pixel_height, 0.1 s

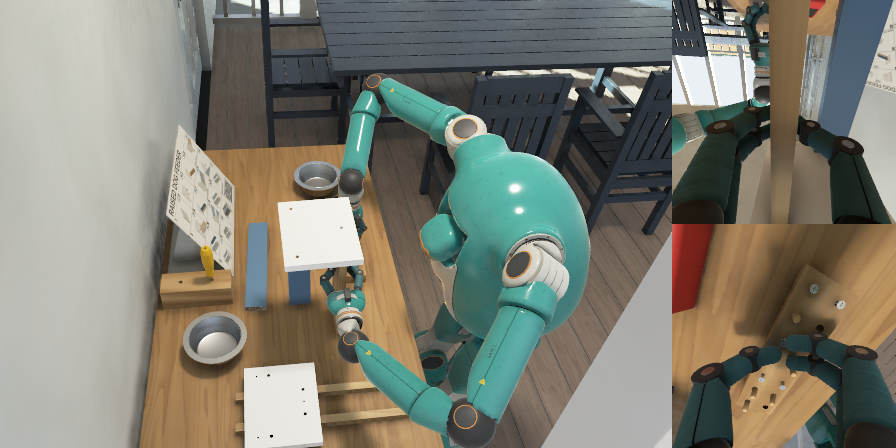R 79 1239 1246, 0 100 0, 81 0 59, 3, tips 0 -11 129, 12 9 130, -12 9 130. L 48 1051 965, -12 -1 99, -99 0 -12, 11, tips 0 14 145, 12 -14 146, -12 -14 146. Base. Camera 1283, 2 68 73, 100 -4 0

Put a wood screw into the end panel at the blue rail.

R346240044500500500510t500495500i500505501m500506501 L339266234500500500489t500467481i500532481m500531482 B500500500
